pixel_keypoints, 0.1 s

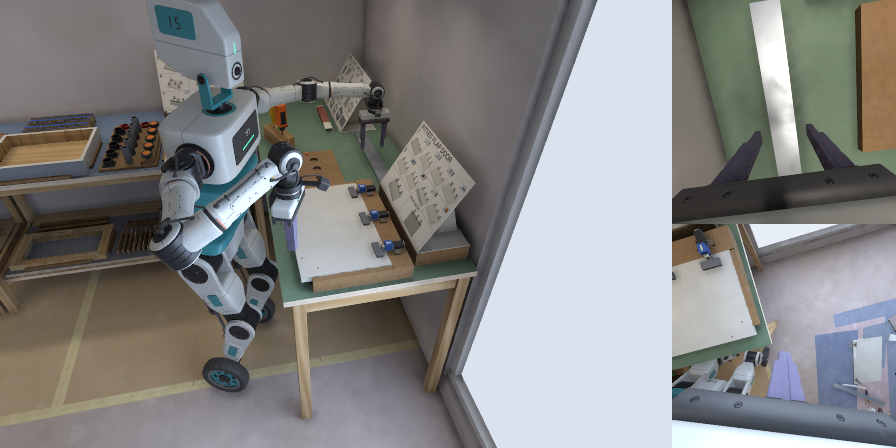R -113 55 1103, -1 77 64, -19 62 -76, 0. L 167 -365 1961, -1 77 64, -97 13 -18, 81. Base. Camera 1028, 1 -77 -64

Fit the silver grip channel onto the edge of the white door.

R453475500 L537347502524384503545380502 B500500500
